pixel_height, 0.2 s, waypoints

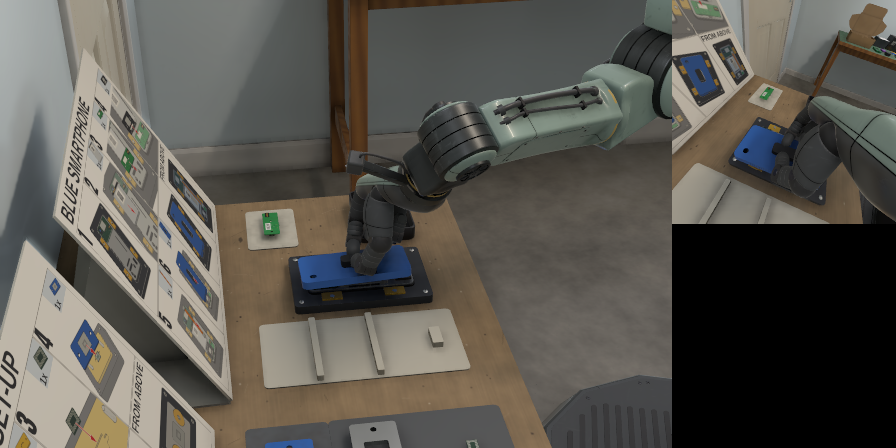R 13 715 1023, -33 93 -13, -13 9 99, 5, tips 23 37 129, 24 69 132, 8 54 76, -14 52 67. Base. Camera 756, -1 54 84, 100 2 0

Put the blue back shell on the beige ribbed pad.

R337300041500499500495t500503498i501493496m500499500r500500500 B500500500
